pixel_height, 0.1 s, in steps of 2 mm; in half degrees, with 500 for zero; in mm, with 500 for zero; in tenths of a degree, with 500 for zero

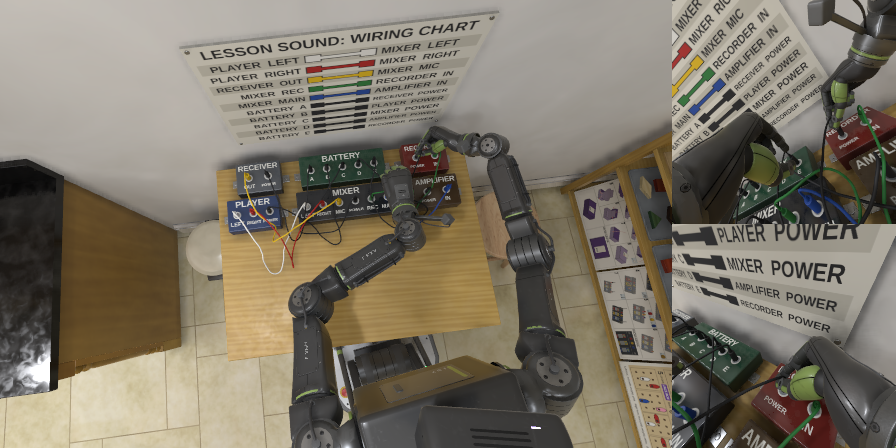R 251 1054 453, -58 78 -24, -38 0 92, 0, tips 13 42 125, 18 49 125, 6 45 63, -10 43 57, -22 41 52. L 169 993 349, -6 87 48, 11 49 -87, 6, tips 15 -32 124, 16 -62 125, 7 -43 75, -10 -40 66, -21 -39 60. Base. Camera 1965, 0 98 21, 100 0 0

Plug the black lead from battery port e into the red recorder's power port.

R418151455t503515494i502487494m500500500r500500500l500500499 L395177486500500500501t500500500i500500500m500500500r500500500l500500500 B500500500
